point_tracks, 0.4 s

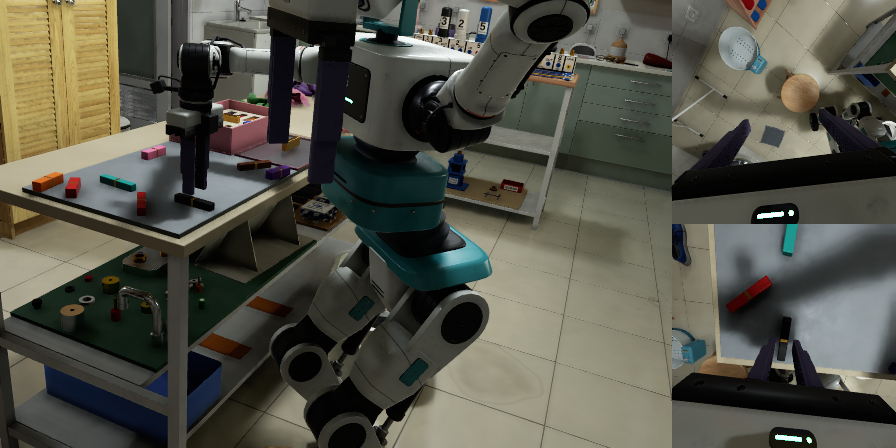R -296 -80 1289, -10 92 39, 42 -31 85, 31. L -41 -79 658, -10 92 38, -38 -39 84, 128. Base. Camera 508, 10 -92 -38
0: (194.5, 128.7, 1.243)
1: (186.1, 187.9, 1.267)
2: (201.2, 181.5, 1.311)
10: (306.5, 32.8, 0.612)
11: (276.0, 130.5, 0.720)
12: (321.9, 171.3, 0.596)
base: (0.000, 0.000, 0.000)

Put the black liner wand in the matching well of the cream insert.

0: (194.4, 134.3, 1.248)
1: (186.0, 193.1, 1.272)
2: (201.0, 186.6, 1.316)
10: (306.5, 32.7, 0.612)
11: (276.0, 130.5, 0.720)
12: (321.9, 171.3, 0.596)
